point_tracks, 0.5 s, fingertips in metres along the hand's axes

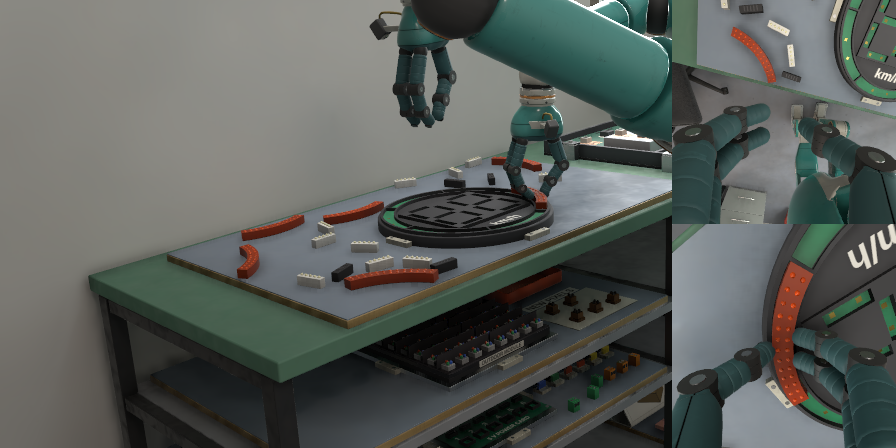R 345 -60 1589, 4 96 26, -98 8 -16, 14, tips 0 -16 145, 12 15 146, -12 15 146. L 129 -154 1269, 9 96 27, 62 -27 74, 24, tips 0 21 145, 12 -20 146, -12 -20 146. Base. Camera 463, -9 -96 -27
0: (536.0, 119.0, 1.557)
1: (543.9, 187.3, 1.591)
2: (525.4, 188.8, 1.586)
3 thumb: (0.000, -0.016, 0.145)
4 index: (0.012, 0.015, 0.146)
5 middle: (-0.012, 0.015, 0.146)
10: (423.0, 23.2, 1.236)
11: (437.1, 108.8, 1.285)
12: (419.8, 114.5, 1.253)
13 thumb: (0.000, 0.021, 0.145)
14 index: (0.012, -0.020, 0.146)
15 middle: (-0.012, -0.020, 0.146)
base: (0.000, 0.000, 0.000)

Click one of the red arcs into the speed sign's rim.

0: (535.9, 120.1, 1.558)
1: (546.0, 188.2, 1.592)
2: (523.2, 190.1, 1.586)
3 thumb: (0.000, -0.020, 0.145)
4 index: (0.012, 0.018, 0.146)
5 middle: (-0.012, 0.018, 0.146)
10: (423.0, 23.2, 1.236)
11: (437.1, 108.8, 1.285)
12: (419.9, 114.5, 1.253)
